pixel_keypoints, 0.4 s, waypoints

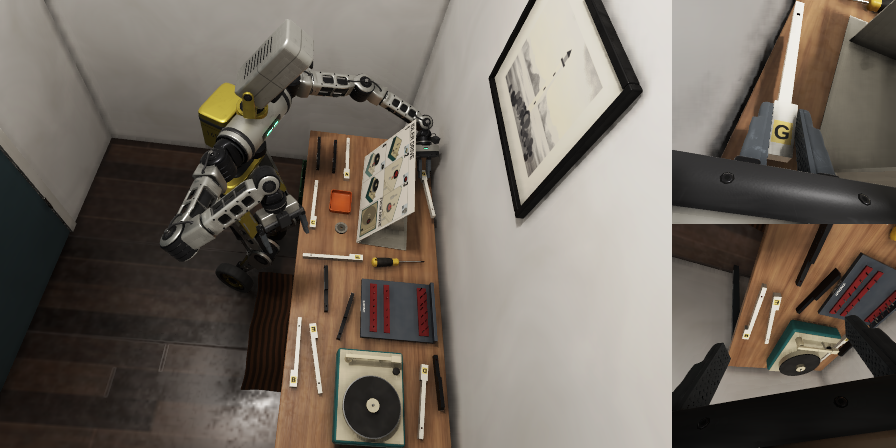R -140 42 1233, 19 74 64, 84 -46 29, 110. L 358 -198 1735, 2 100 6, -99 3 -15, 22. Base. Camera 1404, 11 -51 -85

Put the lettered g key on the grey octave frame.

R440473500 L590321474588366475593366473 B500500500
